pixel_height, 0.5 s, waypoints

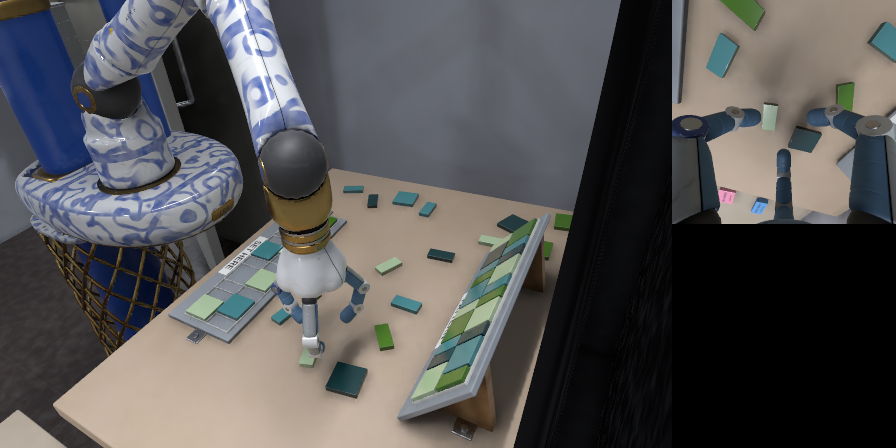R -75 476 462, -1 100 -1, 82 0 -57, 57, tips 0 -36 138, 31 18 138, -32 18 137. Base. Camera 523, -6 55 83, 99 12 0

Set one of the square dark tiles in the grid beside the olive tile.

R343369026501474499501t500500500i500500500m500500500 B500500500
